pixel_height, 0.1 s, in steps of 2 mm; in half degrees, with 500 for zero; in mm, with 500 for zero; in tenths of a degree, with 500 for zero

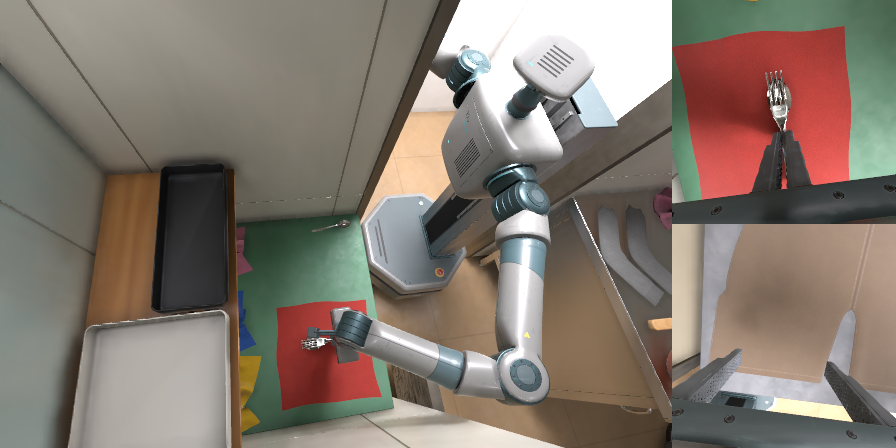R 95 920 810, 0 100 0, -14 0 99, 128. L 115 1007 77, -5 100 0, -16 -1 99, 6. Base. Camera 1850, 11 91 40, 99 -12 0

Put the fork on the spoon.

R331118465500500500500 L334338420500500500498 B500500500
